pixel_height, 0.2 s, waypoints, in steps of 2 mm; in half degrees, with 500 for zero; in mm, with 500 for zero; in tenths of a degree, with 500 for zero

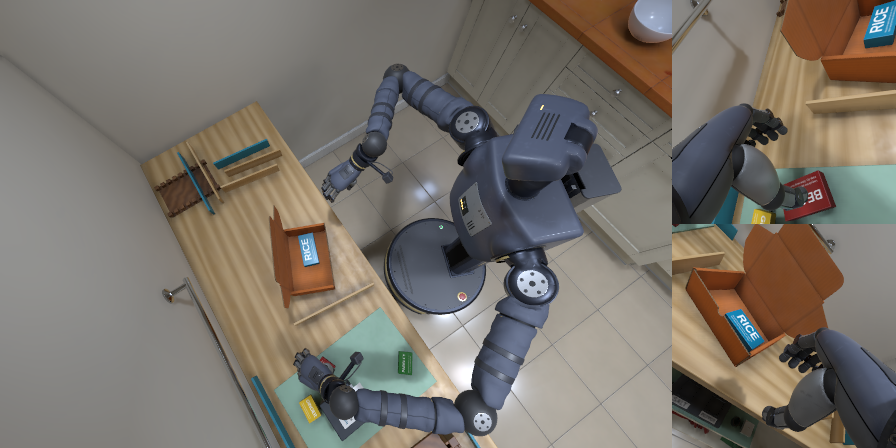R -34 1002 440, -16 99 -1, -80 -14 -58, 60, tips 15 9 125, 21 84 126, 4 84 126, -12 84 122, -28 87 110. L -108 1059 -95, -1 100 5, 87 3 -49, 72, tips 15 -4 124, 21 -90 125, 4 -90 125, -13 -91 122, -27 -90 109. Base. Camera 1995, -5 95 31, 100 5 0

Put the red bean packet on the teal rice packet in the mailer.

R339192496500500500501t500500500i500500500m500500500r500500500l500500500 L318372459495508500501t500500500i500500500m500500500r500500500l499497499 B500500500
